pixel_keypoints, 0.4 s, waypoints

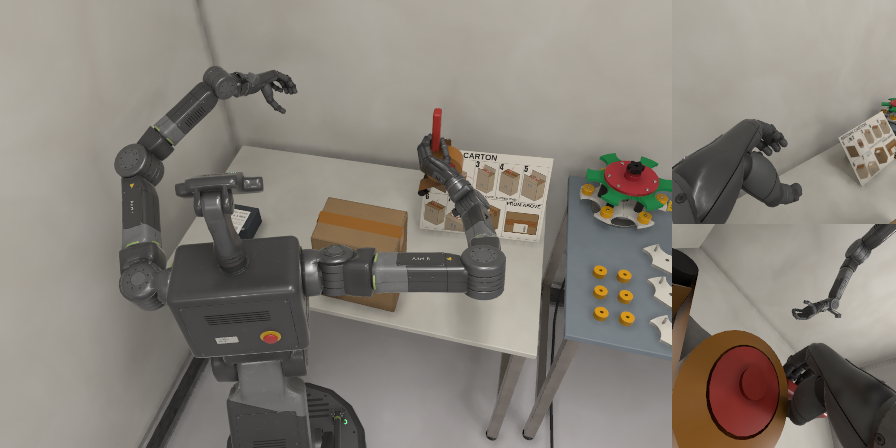R 280 -231 1538, 10 -91 39, -99 -10 2, 15, tips 5 27 123, 22 56 123, 5 59 125, -12 63 122, -26 67 109. L -142 -362 1573, 58 51 63, -38 86 -34, 58, tips 15 -11 125, 21 -83 125, 4 -83 125, -12 -84 121, -26 -82 111. Base. Camera 2228, -7 -68 -73

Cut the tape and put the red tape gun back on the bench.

R566414532570360528562359527t503530489i498487493m500493498r501496499l499498499 L423271500446327501455300499t501500499i500501500m500501500r500500500l499496498 B499500500
